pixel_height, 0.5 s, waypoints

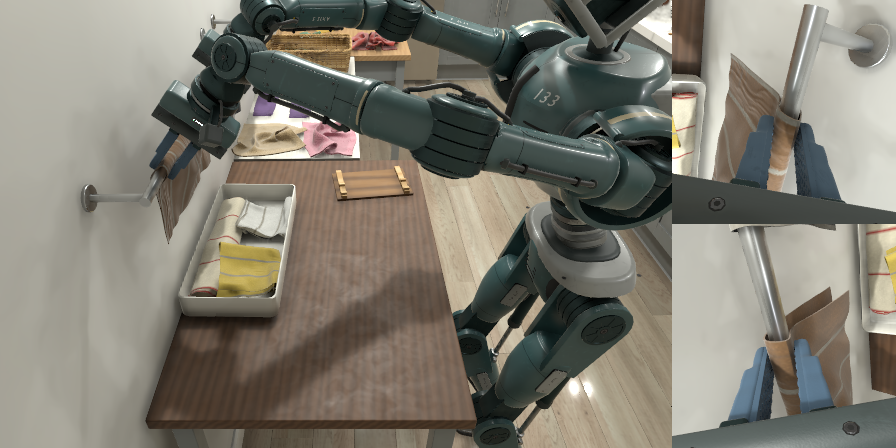R -263 391 906, -64 77 0, 77 64 0, 19. L -265 391 667, -64 76 -1, -76 -64 1, 19. Base. Camera 819, -1 61 80, 100 2 0

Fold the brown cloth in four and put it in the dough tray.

R202097433500500500498 L167161434500500501499 B500500500
